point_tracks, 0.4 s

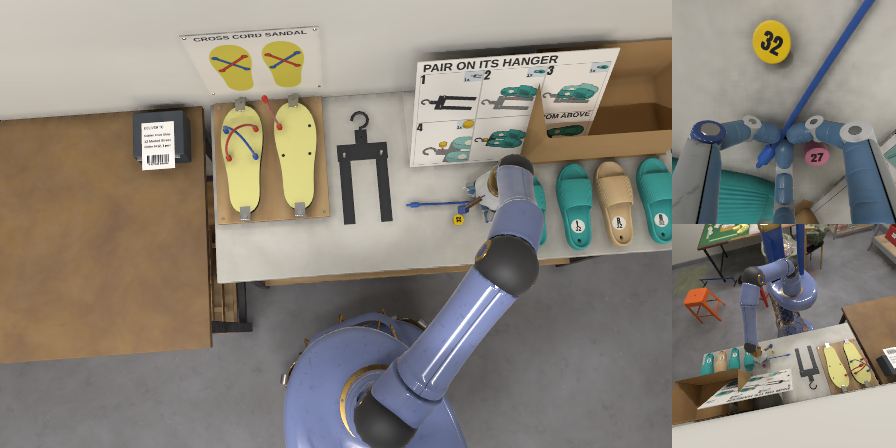R 358 -58 1427, 0 18 98, -3 -98 18, 7, tips 0 -13 132, 10 6 132, -9 5 132. Base. Camera 2160, -1 -18 -98
0: (495.8, 187.3, 1.309)
1: (483.1, 204.7, 1.425)
2: (482.2, 193.8, 1.430)
3: (0.000, -0.013, 0.132)
4: (0.010, 0.006, 0.132)
5: (-0.009, 0.005, 0.132)
base: (0.000, 0.000, 0.000)

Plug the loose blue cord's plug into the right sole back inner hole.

0: (502.5, 181.4, 1.257)
1: (488.6, 198.5, 1.373)
2: (487.9, 190.1, 1.376)
3: (0.000, -0.010, 0.131)
4: (0.006, 0.004, 0.130)
5: (-0.006, 0.004, 0.130)
base: (0.000, 0.000, -0.001)
